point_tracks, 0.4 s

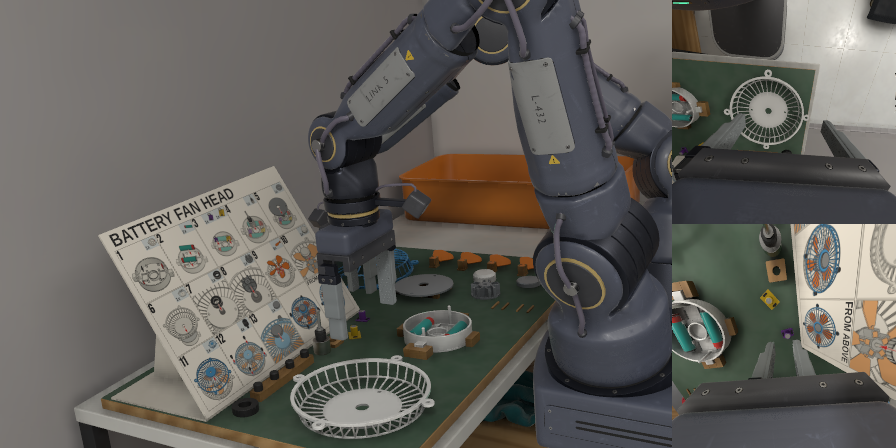R 45 104 1482, 12 95 27, -81 -7 58, 25. L 36 110 1091, 11 96 27, -54 29 -79, 110. Base. Camera 590, -11 -96 -27
0: (353.3, 216.7, 1.450)
1: (372.0, 284.8, 1.469)
2: (350.3, 282.1, 1.495)
10: (353.2, 219.5, 1.059)
11: (335.2, 329.9, 1.040)
12: (388.4, 292.3, 1.142)
base: (0.000, 0.000, 0.000)

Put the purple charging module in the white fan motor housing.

0: (351.2, 221.7, 1.455)
1: (369.4, 289.6, 1.475)
2: (347.8, 286.5, 1.501)
10: (353.5, 219.4, 1.058)
11: (335.5, 329.8, 1.039)
12: (388.7, 292.3, 1.142)
